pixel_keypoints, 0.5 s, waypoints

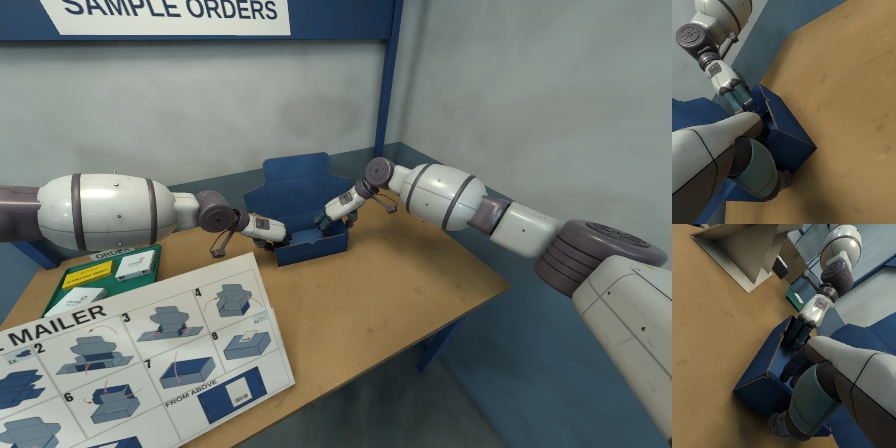R -1 15 779, -14 56 82, -95 14 -26, 54, tips 21 21 153, 30 94 155, 6 95 154. L -203 79 751, -8 50 86, -97 16 -19, 3, tips 21 -49 152, 30 -73 152, 6 -72 153. Base. Head 3 40. Camera 567, 0 -77 -64

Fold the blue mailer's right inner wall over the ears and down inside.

R503475533509508517492513522t500507500i500495499m500496499 L434510507437537507441536505t503473488i499513495m500508497 B500500500
